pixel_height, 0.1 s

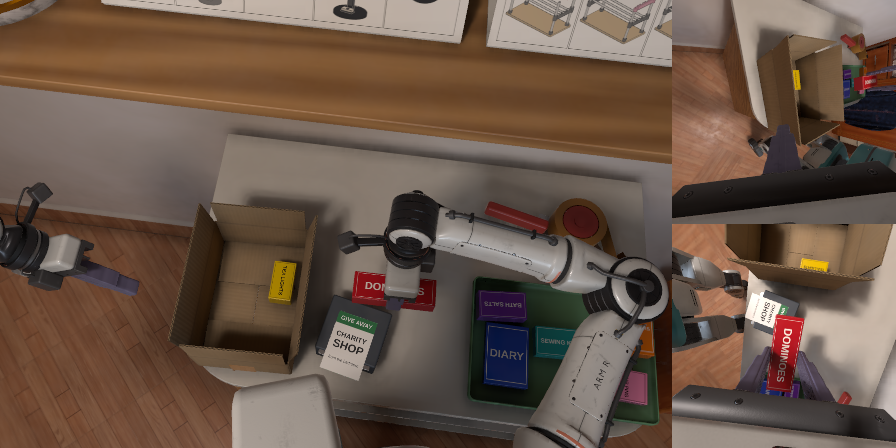R 105 1006 299, 0 100 -6, 12 6 99, 48. L -337 990 296, 57 82 -6, 81 -58 -9, 0. Base. Camera 1239, 1 92 38, 100 -1 0

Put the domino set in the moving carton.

R349286253499501501497 L128286249500500500500 B500500500
